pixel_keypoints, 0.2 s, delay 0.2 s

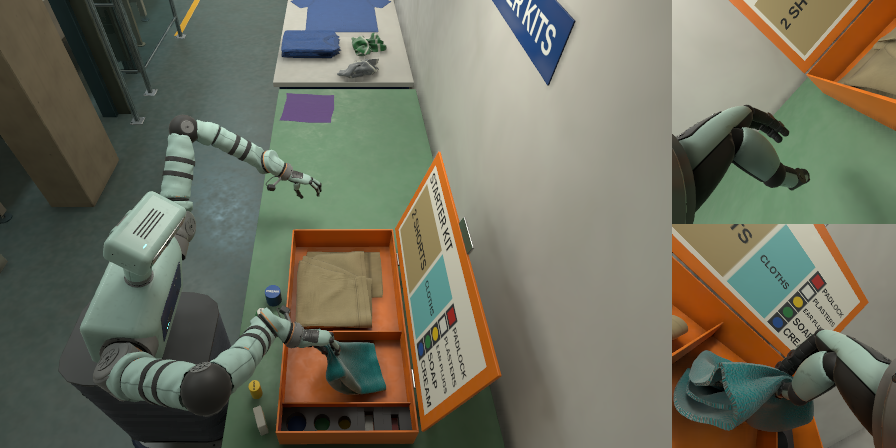R -8 340 1142, 43 64 63, 89 -21 -40, 3, tips 0 25 103, 18 37 104, 3 45 109. L -97 -108 1560, 26 65 72, -97 18 19, 50, tips 13 -8 104, 18 -71 105, 3 -71 105. Base. Camera 1238, 0 -67 -74

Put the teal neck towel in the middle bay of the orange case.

R467664517482695519487694524t518542477i496476483m502478486 L462419500465458499481452501t500501500i500499500m500500500 B500500500
